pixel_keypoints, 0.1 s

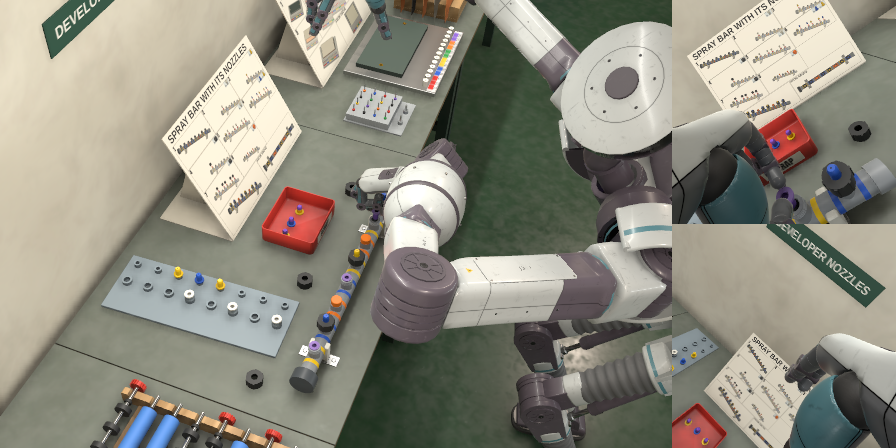R 28 -388 1581, -4 68 73, -99 -10 4, 119, tips 21 -14 152, 30 130 154, 6 130 155. L 88 -24 1790, -10 65 75, 93 32 -16, 5, tips 24 -40 133, 27 -74 136, 9 -56 79. Base. Camera 1398, 4 -68 -73

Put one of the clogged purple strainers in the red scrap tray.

Rt500500500i500500500 L545423496542480497535477496t501495498i501505497m500500500 B500500500
